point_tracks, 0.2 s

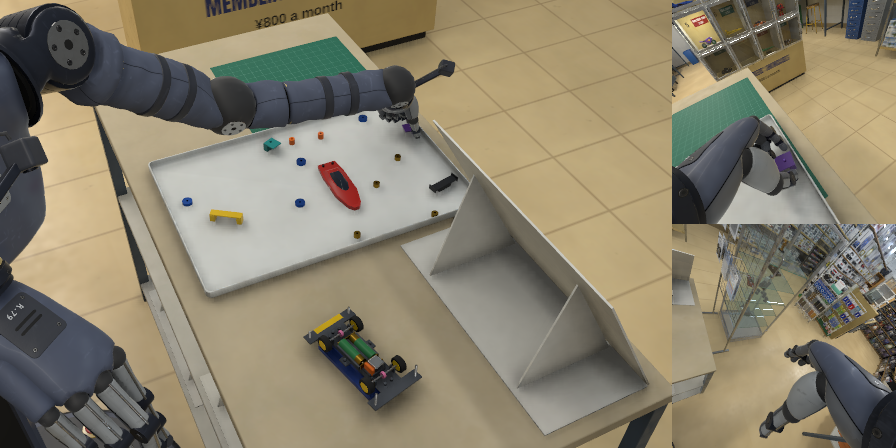R -190 149 623, 0 71 70, 91 30 -30, 96, tips 15 -12 123, 21 106 124, 4 106 125, -13 107 122, -28 104 102. L 156 -201 1614, 33 61 72, 26 68 -69, 19, tips 15 -23 125, 15 -71 126, 7 -43 74, -10 -40 66, -21 -39 59. Base. Camera 1010, 0 -71 -70
0: (56.4, 315.2, 0.539)
1: (35.4, 385.1, 0.640)
2: (155.2, 439.8, 0.605)
3: (0.015, -0.012, 0.123)
4: (0.021, 0.106, 0.124)
5: (0.004, 0.106, 0.125)
6: (-0.013, 0.107, 0.122)
7: (-0.028, 0.104, 0.102)
10: (395.1, 80.8, 1.527)
11: (414.4, 129.9, 1.600)
12: (408.2, 118.7, 1.627)
13: (0.015, -0.023, 0.125)
14: (0.015, -0.071, 0.126)
15: (0.007, -0.043, 0.074)
16: (-0.010, -0.040, 0.066)
17: (-0.021, -0.039, 0.059)
base: (0.000, 0.000, 0.000)

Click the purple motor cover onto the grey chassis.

0: (56.1, 315.5, 0.539)
1: (35.2, 385.4, 0.640)
2: (155.1, 440.1, 0.605)
10: (395.3, 81.4, 1.527)
11: (414.6, 130.5, 1.600)
12: (408.4, 119.2, 1.627)
14: (0.015, -0.072, 0.126)
15: (0.006, -0.044, 0.073)
